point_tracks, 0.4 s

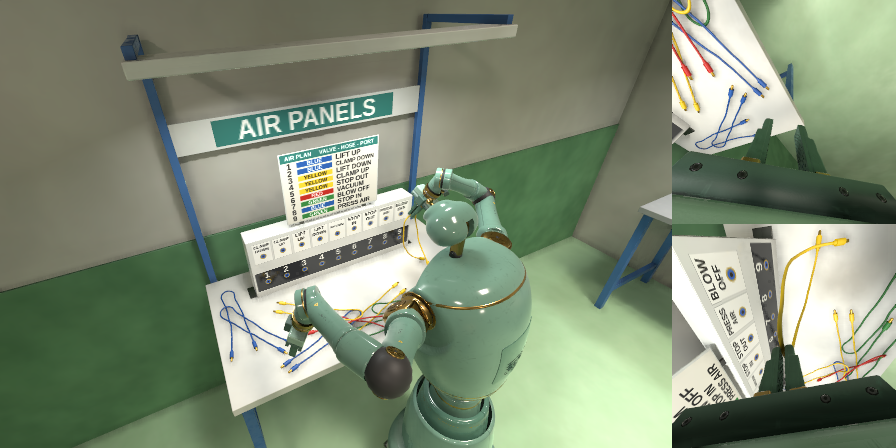R 319 -44 1405, -40 60 69, 54 76 -35, 5. L -121 362 991, -25 77 59, -25 54 -80, 31. Base. Camera 1079, -4 -83 -55
0: (428.3, 193.5, 1.322)
1: (409.4, 210.2, 1.409)
2: (413.1, 214.7, 1.401)
10: (301.8, 321.7, 0.920)
11: (291.2, 353.1, 0.971)
12: (297.1, 338.7, 1.012)
base: (0.000, 0.000, 0.000)

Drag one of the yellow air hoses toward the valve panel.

0: (409.9, 210.9, 1.361)
1: (395.8, 231.3, 1.434)
2: (399.5, 234.1, 1.427)
10: (301.9, 321.7, 0.920)
11: (291.2, 353.1, 0.971)
12: (297.2, 338.7, 1.012)
